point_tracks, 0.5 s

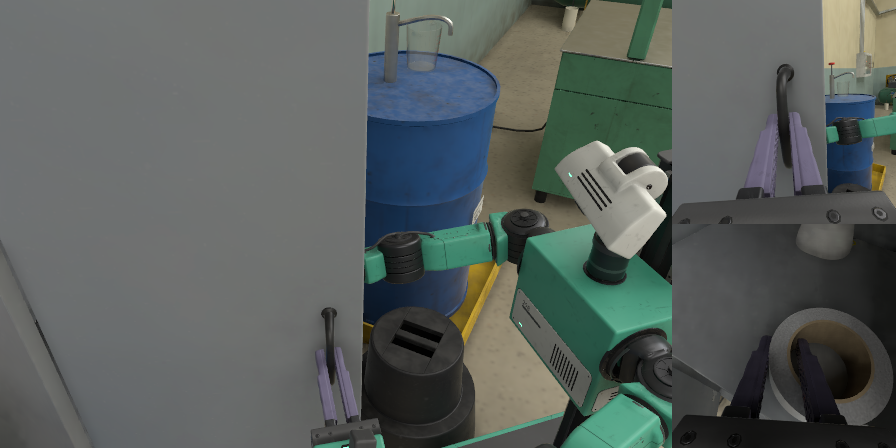R -328 202 1179, -78 48 39, 3 -60 80, 27. L -9 178 763, -19 -71 68, 98 -12 14, 11. Camera 1648, -1 -80 -59
0: (215.1, 296.8, 1.132)
1: (170.7, 331.0, 1.160)
2: (176.6, 313.8, 1.198)
10: (346.5, 447.1, 0.682)
11: (340.0, 356.4, 0.766)
12: (316.7, 360.0, 0.761)

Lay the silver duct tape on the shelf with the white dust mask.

0: (215.9, 296.7, 1.131)
1: (172.0, 329.1, 1.163)
2: (176.7, 315.3, 1.193)
10: (347.2, 446.8, 0.682)
11: (336.6, 356.7, 0.765)
12: (321.6, 359.1, 0.762)
